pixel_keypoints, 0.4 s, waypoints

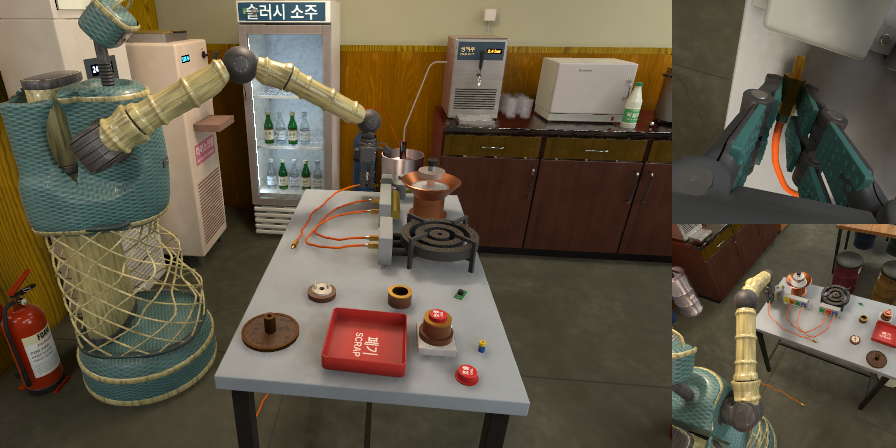R 118 -159 1725, 0 90 43, -11 42 -90, 15. Camera 1448, 0 -90 -43

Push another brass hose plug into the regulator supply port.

R535391500534435496534438504
